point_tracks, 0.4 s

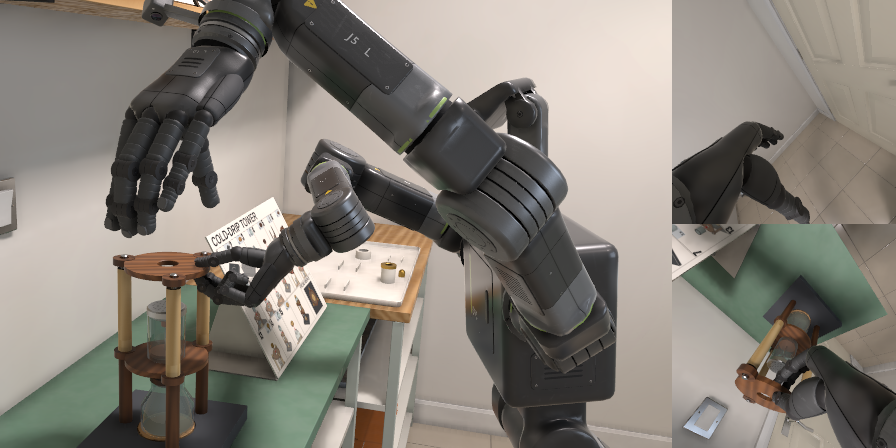R -194 68 1013, -99 -12 4, -11 97 23, 2, tips 17 38 124, 25 55 125, 8 54 125, -10 43 56, -22 42 51. L -143 -16 595, -6 97 23, 44 -18 88, 96, tips 15 12 123, 21 -106 124, 4 -106 125, -13 -107 122, -28 -104 102. Base. Camera 597, 6 -97 -23
0: (283.5, 279.9, 1.008)
1: (202.7, 262.3, 1.010)
2: (201.7, 276.5, 1.016)
3: (0.017, 0.038, 0.124)
4: (0.025, 0.055, 0.125)
5: (0.008, 0.054, 0.125)
6: (-0.010, 0.043, 0.056)
7: (-0.022, 0.042, 0.051)
10: (169.3, 60.9, 0.568)
11: (208.4, 194.6, 0.646)
12: (120.0, 215.8, 0.544)
13: (0.015, 0.012, 0.123)
14: (0.021, -0.106, 0.124)
15: (0.004, -0.106, 0.125)
16: (-0.013, -0.107, 0.122)
17: (-0.028, -0.104, 0.102)
base: (0.000, 0.000, 0.000)

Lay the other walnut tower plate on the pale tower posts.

0: (282.9, 283.6, 1.010)
1: (202.3, 266.5, 1.012)
2: (201.3, 279.4, 1.017)
3: (0.022, 0.071, 0.107)
4: (0.021, 0.042, 0.120)
5: (0.004, 0.038, 0.115)
6: (-0.010, 0.044, 0.056)
10: (169.2, 60.8, 0.568)
11: (208.4, 194.4, 0.647)
12: (120.0, 215.6, 0.544)
